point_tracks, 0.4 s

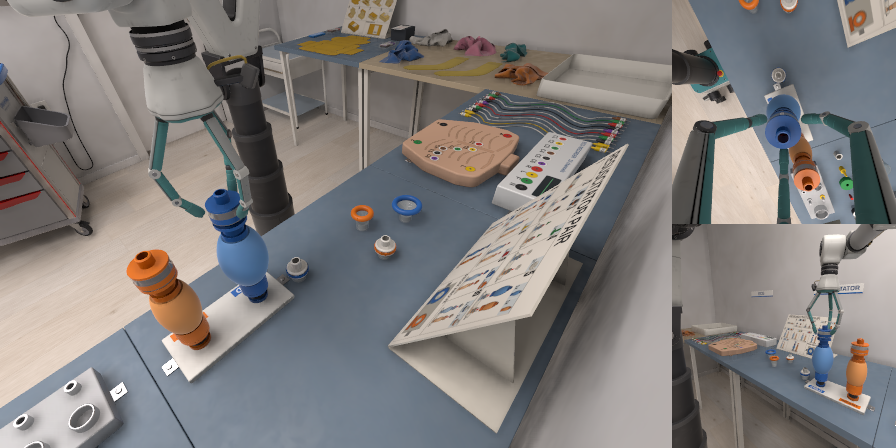R -171 -32 485, 6 74 67, -9 67 -74, 60, tips 0 -36 199, 32 18 199, -31 18 199. Base. Camera 540, -6 -74 -67
0: (195.7, 127.9, 0.405)
1: (231.7, 186.7, 0.515)
2: (213.2, 219.1, 0.456)
3: (0.000, -0.036, 0.199)
4: (0.032, 0.018, 0.199)
5: (-0.031, 0.018, 0.199)
base: (0.000, 0.000, 0.000)

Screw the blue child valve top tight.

0: (195.2, 127.3, 0.406)
1: (208.4, 194.0, 0.503)
2: (238.4, 209.5, 0.468)
3: (0.000, -0.031, 0.199)
4: (0.028, 0.016, 0.199)
5: (-0.027, 0.016, 0.199)
